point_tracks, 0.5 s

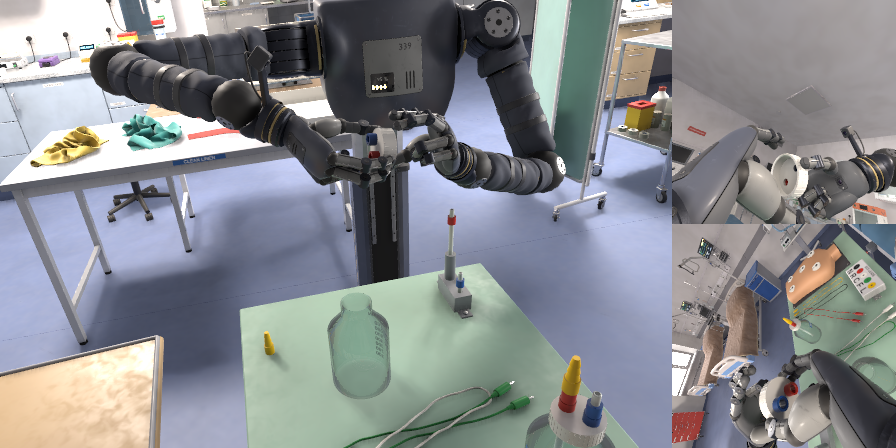R 62 -112 726, 96 -6 26, 19 83 -53, 51, tips 15 14 124, 24 79 125, 7 80 125, -10 42 56, -22 42 51. L 76 -115 732, -91 25 -34, -19 48 85, 96, tips 15 12 123, 24 -106 124, 6 -106 125, -10 -41 65, -21 -40 59. Base. Camera 652, -8 -87 -48
0: (296.8, 148.3, 0.695)
1: (371.9, 128.9, 0.745)
2: (383.6, 165.1, 0.707)
3: (0.015, 0.014, 0.124)
4: (0.024, 0.079, 0.125)
5: (0.007, 0.080, 0.125)
6: (-0.010, 0.042, 0.056)
7: (-0.022, 0.042, 0.051)
10: (453.7, 130.4, 0.773)
11: (376.2, 168.0, 0.781)
12: (398.5, 119.2, 0.682)
13: (0.015, 0.012, 0.123)
14: (0.024, -0.106, 0.124)
15: (0.006, -0.106, 0.125)
16: (-0.010, -0.041, 0.065)
17: (-0.021, -0.040, 0.059)
base: (0.000, 0.000, 0.000)

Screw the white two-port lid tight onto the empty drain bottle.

0: (296.8, 148.3, 0.695)
1: (373.0, 132.4, 0.741)
2: (382.3, 161.2, 0.711)
3: (0.018, 0.036, 0.120)
4: (0.023, 0.067, 0.123)
5: (0.007, 0.069, 0.123)
7: (-0.021, 0.041, 0.052)
10: (458.7, 130.2, 0.776)
11: (381.4, 167.6, 0.784)
12: (404.3, 119.0, 0.685)
16: (-0.010, -0.040, 0.066)
